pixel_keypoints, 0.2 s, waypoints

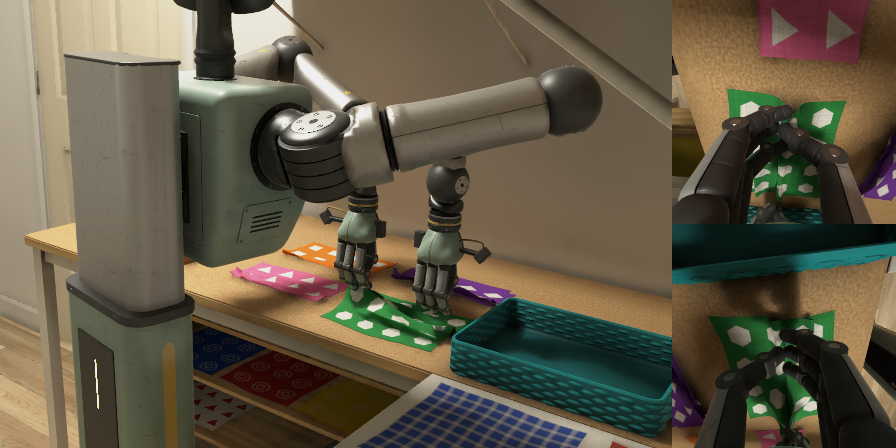R 189 149 1411, -3 96 27, -61 19 -77, 0, tips 0 -7 143, 23 4 146, 0 7 147, -23 4 145. L 46 112 1523, -4 96 27, 61 -19 77, 0, tips 0 2 142, 23 0 143, 0 -12 148, -23 1 143. Base. Camera 1373, 3 -96 -28

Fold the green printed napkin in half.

R605526500604616502597621499t500491501i500505501m500504500r500505501 L525496500t500493496i500500501m500512495r500500500 B500500500
